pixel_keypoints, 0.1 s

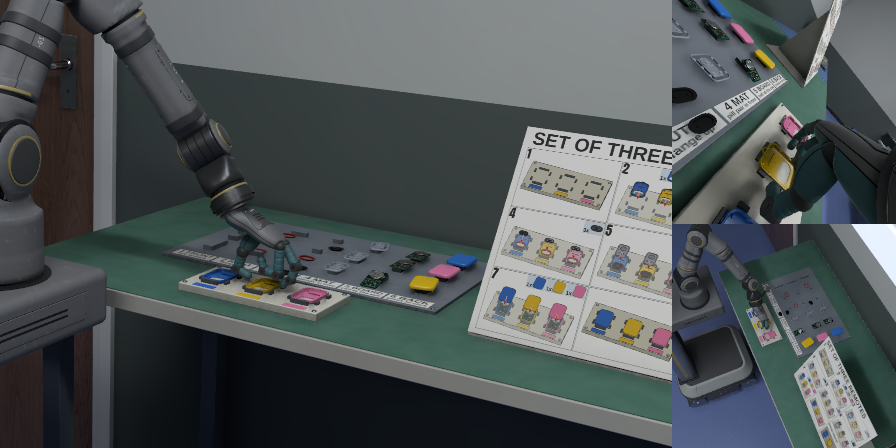R -102 88 1605, -6 97 25, 87 18 -47, 32, tips 12 9 91, 13 70 91, 5 37 62. Base. Camera 503, 6 -97 -25

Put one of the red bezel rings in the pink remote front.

R433462499413577499445589498t499500500i500500500m500500499 B500500500
